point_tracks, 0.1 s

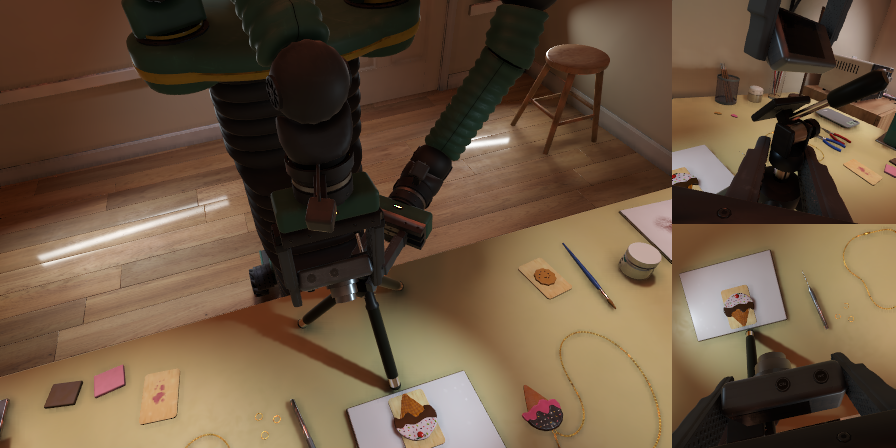R 0 76 551, 9 78 63, -96 23 -15, 94. L 39 81 665, -51 73 -45, -84 -34 42, 29. Camera 1458, -6 -71 -71
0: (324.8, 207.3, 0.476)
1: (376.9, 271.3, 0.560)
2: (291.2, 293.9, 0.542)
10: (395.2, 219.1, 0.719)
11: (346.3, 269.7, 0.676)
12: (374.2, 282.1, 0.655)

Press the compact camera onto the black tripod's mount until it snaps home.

0: (367.8, 210.2, 0.465)
1: (405.1, 264.7, 0.562)
2: (328.9, 286.9, 0.545)
10: (394.9, 219.1, 0.720)
11: (354.2, 273.4, 0.670)
12: (365.4, 278.5, 0.662)
